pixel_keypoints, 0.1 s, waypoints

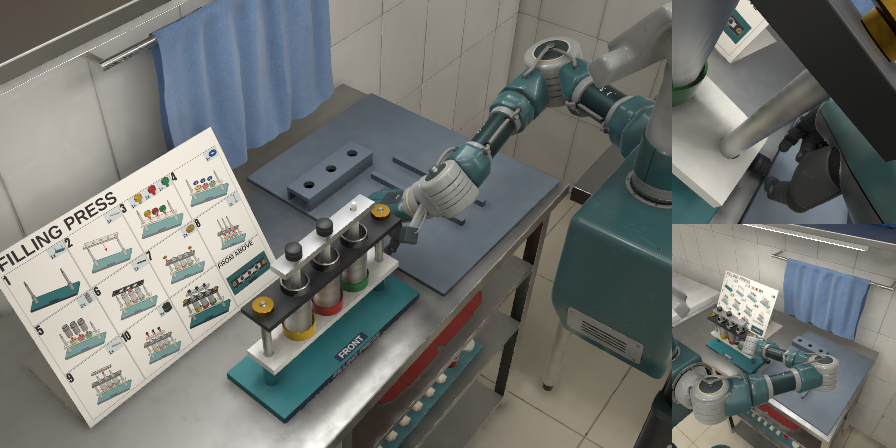R 73 35 1409, -5 64 77, -86 -41 29, 19, tips 15 23 124, 15 70 126, 6 43 74, -10 40 66, -21 39 60. Base. Camera 1036, -1 -73 -68

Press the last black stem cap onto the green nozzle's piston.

R542474502547545502526530503t500500500i500501500m501500499r500500500l500499500 B500500500
